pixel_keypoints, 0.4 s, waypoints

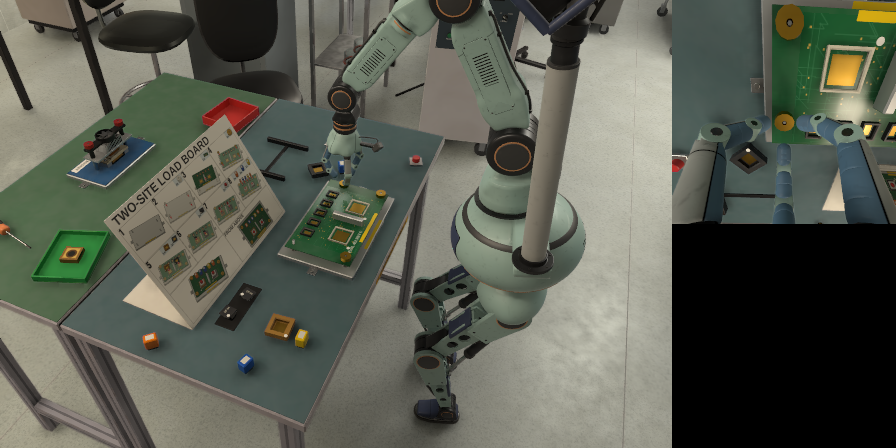R 21 -133 1480, -1 73 68, -77 43 -47, 35, tips 0 -26 146, 22 12 146, -22 13 146. Base. Camera 987, 1 -73 -68

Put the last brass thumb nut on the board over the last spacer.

R508370500515419501498433498t500500500i500500500m500500500 B517492500
